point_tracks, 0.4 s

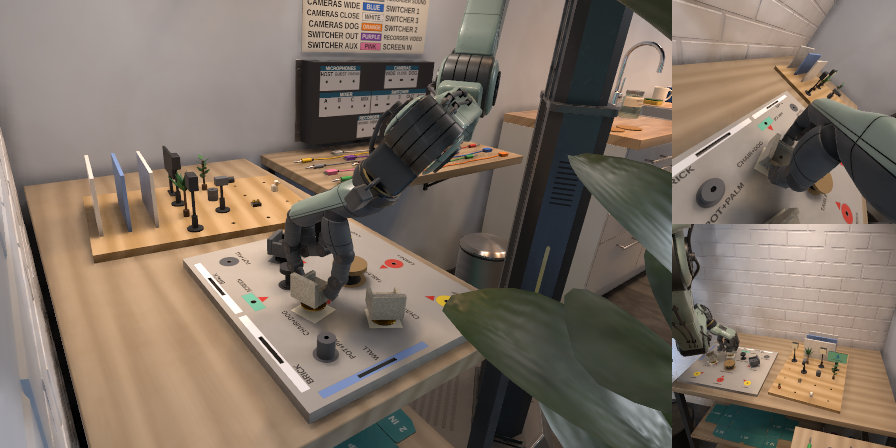R -30 79 643, -9 92 38, -77 -31 56, 26, tips 20 25 149, 20 86 150, 8 54 75, -13 51 67. Base. Camera 397, 5 -92 -40
0: (320.7, 199.5, 0.597)
1: (325.9, 284.4, 0.630)
2: (302.0, 272.3, 0.656)
3: (0.020, 0.025, 0.149)
4: (0.020, 0.086, 0.150)
5: (0.008, 0.054, 0.075)
6: (-0.013, 0.051, 0.067)
base: (0.000, 0.000, 0.000)

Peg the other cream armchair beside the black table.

0: (321.6, 208.0, 0.603)
1: (321.6, 290.1, 0.639)
2: (305.8, 281.9, 0.656)
3: (0.021, 0.042, 0.145)
4: (0.022, 0.069, 0.146)
